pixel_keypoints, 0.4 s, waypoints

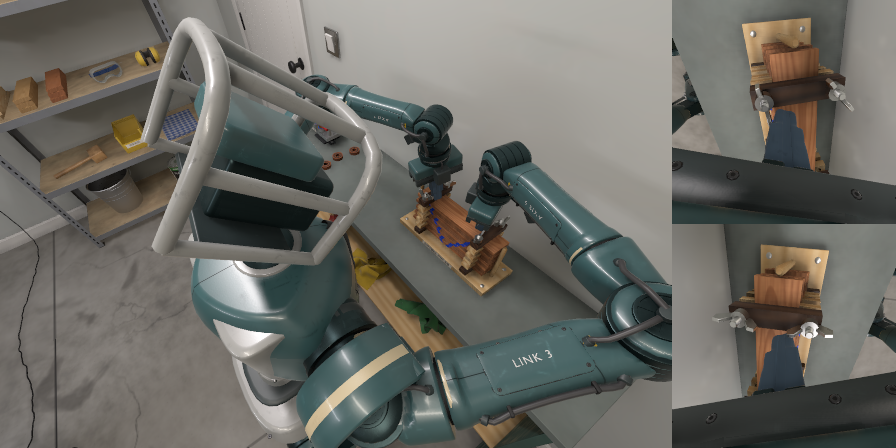R 331 2 707, 20 51 84, -61 73 -31, 0. L 254 -76 786, 27 60 75, 93 -37 -5, 0. Base. Camera 750, -11 -64 -76

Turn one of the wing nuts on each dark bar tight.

R670473458658512466653525463 L583410486590460487583465487 B500500500
